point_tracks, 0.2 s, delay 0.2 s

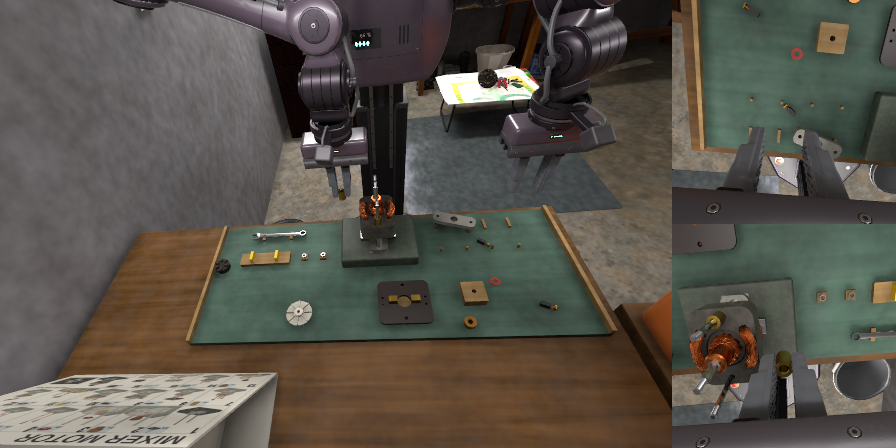R 10 -67 632, 12 67 73, -99 6 11, 12. L 319 -68 541, 13 67 74, -99 7 11, 30. Base. Camera 623, -13 -66 -74
0: (332.4, 135.3, 0.544)
1: (348.5, 187.9, 0.631)
2: (332.1, 189.1, 0.634)
10: (551.9, 117.2, 0.453)
11: (509.8, 183.4, 0.544)
12: (541.5, 181.0, 0.538)
base: (0.000, 0.000, 0.000)

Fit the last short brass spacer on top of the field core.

0: (364.5, 96.5, 0.532)
1: (375.8, 155.4, 0.619)
2: (360.5, 156.7, 0.622)
10: (552.1, 117.1, 0.453)
11: (509.9, 183.4, 0.544)
12: (541.7, 181.0, 0.538)
